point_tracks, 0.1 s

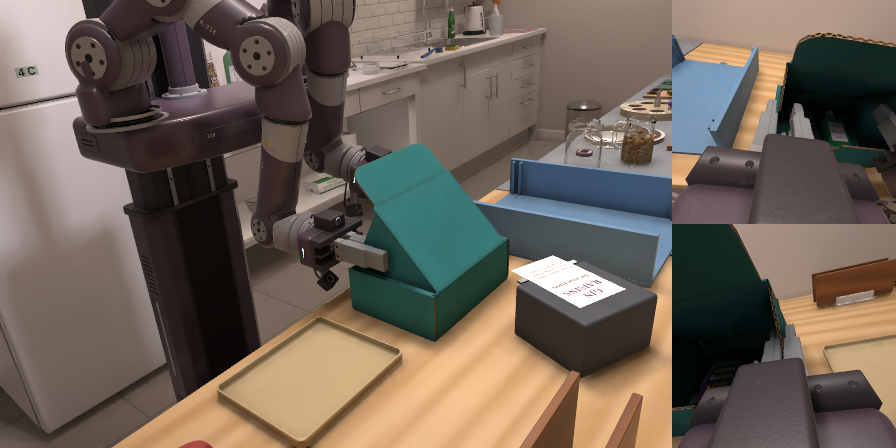R 65 46 738, 74 20 -64, -67 36 -66, 6. L 144 -51 884, 75 38 -54, -66 40 -63, 20. Base. Camera 1283, -9 -92 -39
0: (319.2, 237.5, 0.815)
1: (387.6, 252.6, 0.747)
2: (376.0, 260.1, 0.730)
10: (365.5, 168.6, 0.949)
11: (415.1, 196.8, 0.871)
12: (428.7, 188.0, 0.897)
base: (0.000, 0.000, 0.000)

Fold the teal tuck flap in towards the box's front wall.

0: (319.1, 237.6, 0.816)
1: (387.1, 253.3, 0.747)
2: (376.2, 260.4, 0.731)
10: (360.8, 147.4, 0.955)
11: (398.7, 186.2, 0.873)
12: (426.7, 165.0, 0.907)
